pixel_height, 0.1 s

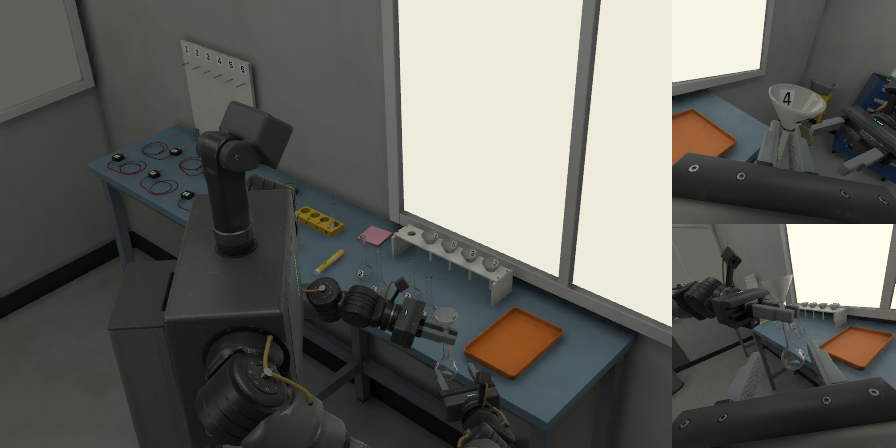R 166 1271 1369, -19 9 98, 98 -3 19, 60. L 166 1242 1453, 93 22 -29, -30 0 -95, 13. Camera 1444, -4 54 84, 100 7 0

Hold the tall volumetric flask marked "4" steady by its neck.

R454374166504504504500 L451338203500502500495
